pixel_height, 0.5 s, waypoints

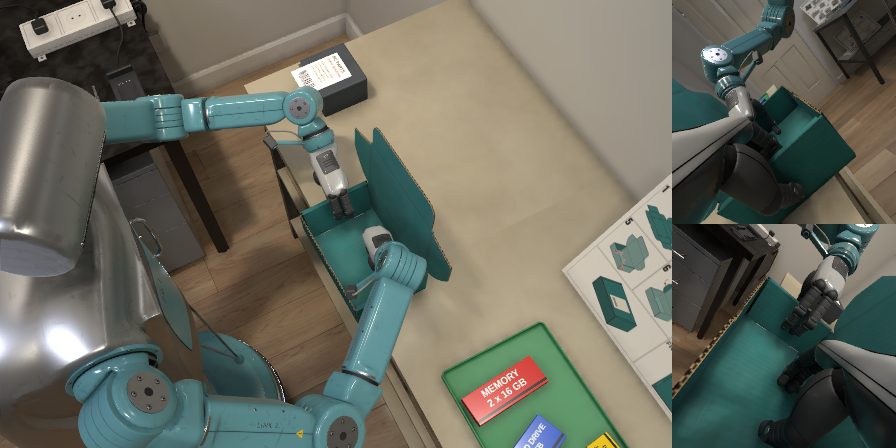R 12 1192 532, 1 100 1, -21 0 98, 46, tips 15 17 124, 21 78 125, 4 79 125. L -65 1173 644, 11 97 -20, -45 22 86, 16, tips 15 -31 124, 22 -62 125, 4 -63 124. Base. Camera 1209, -5 89 46, 100 6 0

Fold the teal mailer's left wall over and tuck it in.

R375264006500500501485t499505500i500501501m500501501 L337211028532500518485t505465484i498521491m500508497 B500500500
